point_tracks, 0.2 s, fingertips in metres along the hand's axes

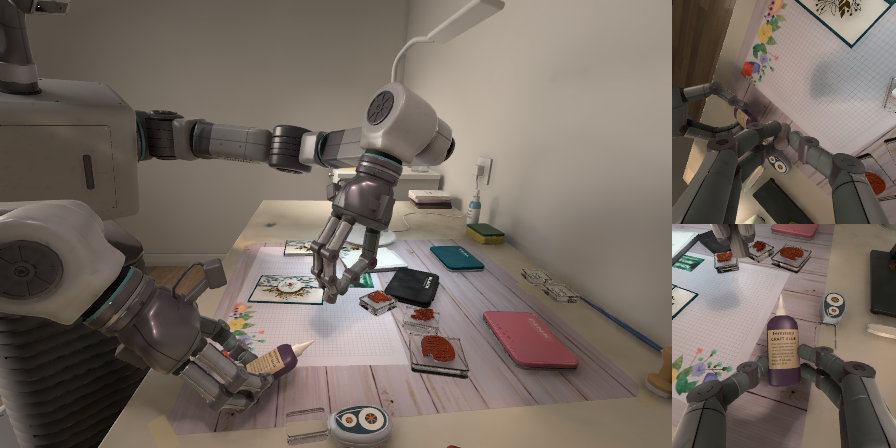R -99 173 379, 62 63 48, 40 27 -88, 29, tips 0 -24 145, 12 22 146, -12 23 146. L 1 80 445, -35 94 5, 73 24 64, 5, tips 0 12 145, 12 -11 146, -12 -10 147. Camera 328, 2 -95 -31
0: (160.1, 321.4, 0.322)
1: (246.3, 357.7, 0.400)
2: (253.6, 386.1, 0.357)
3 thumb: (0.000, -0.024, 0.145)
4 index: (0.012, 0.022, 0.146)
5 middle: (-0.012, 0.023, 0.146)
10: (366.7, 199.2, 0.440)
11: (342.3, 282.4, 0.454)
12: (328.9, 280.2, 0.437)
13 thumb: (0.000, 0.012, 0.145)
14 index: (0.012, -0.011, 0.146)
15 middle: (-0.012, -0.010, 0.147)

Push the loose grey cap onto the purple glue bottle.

0: (140.3, 339.6, 0.315)
1: (241.0, 361.2, 0.393)
2: (247.4, 380.8, 0.364)
3 thumb: (0.000, -0.010, 0.141)
4 index: (0.012, 0.012, 0.143)
5 middle: (-0.012, 0.010, 0.142)
10: (365.6, 193.8, 0.437)
11: (330.5, 276.1, 0.437)
12: (320.3, 272.0, 0.424)
13 thumb: (0.000, -0.003, 0.138)
14 index: (0.012, 0.000, 0.142)
15 middle: (-0.012, 0.002, 0.141)
